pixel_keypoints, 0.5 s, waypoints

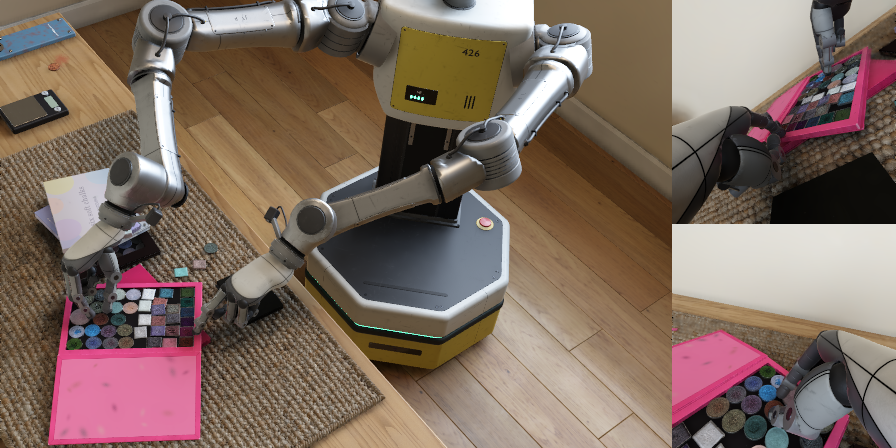R -406 143 1578, 8 92 37, -87 25 -43, 3, tips 16 36 134, 17 65 136, 7 47 80, -11 44 71. L -182 174 1620, -30 79 53, 66 -23 72, 0, tips 27 -85 102, 31 -118 131, 6 -44 71, -10 -41 63. Camera 1319, 8 -68 -73

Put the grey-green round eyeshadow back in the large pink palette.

R285476514311564517295573517t500500500i500499499m500500500r500500500 L413571502401645503393651503t500500500i499510504m500500499r500500500
